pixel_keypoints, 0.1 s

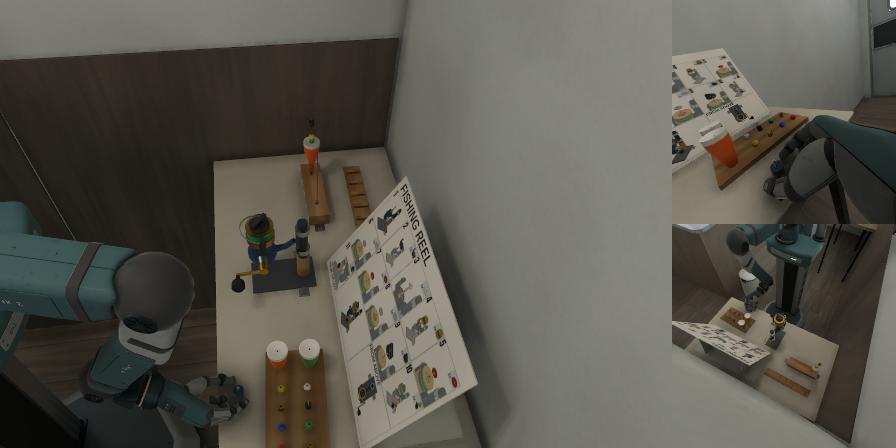R -190 318 976, 69 -5 72, 57 65 -50, 20, tips 16 22 125, 15 71 126, 6 44 74. Base. Camera 973, 4 -63 -77

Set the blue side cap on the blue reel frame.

R342778500394734502406764499t499500500i500500500m500500500
